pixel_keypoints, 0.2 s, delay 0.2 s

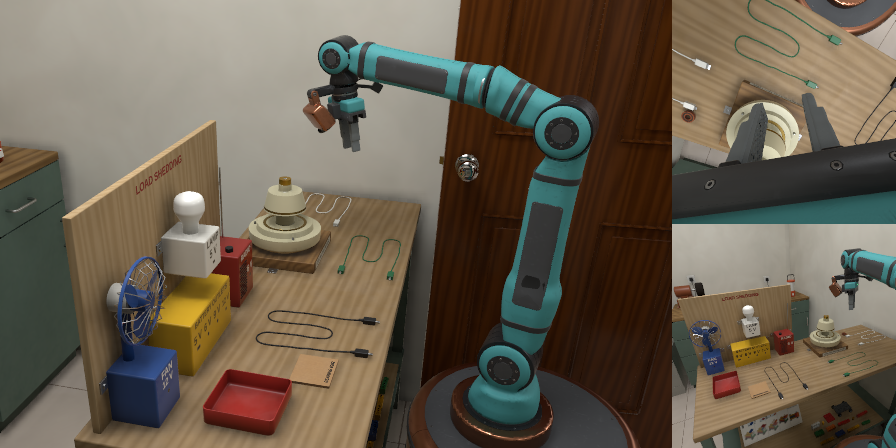R 39 -199 1663, 13 92 38, 45 28 -85, 36. Camera 792, 3 -91 -40

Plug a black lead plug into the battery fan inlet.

R500370446505443439525438450
